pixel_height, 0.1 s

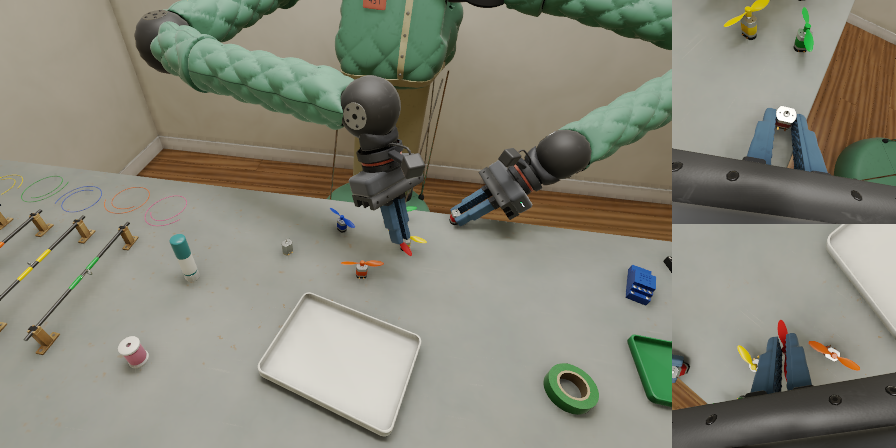R 106 434 441, 28 91 -31, -77 2 -64, 7. L 254 505 568, -76 65 -7, -8 0 100, 19. Camera 524, 0 68 73, 100 0 0

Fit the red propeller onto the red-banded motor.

R415217086501467489493 L459215016501500499495
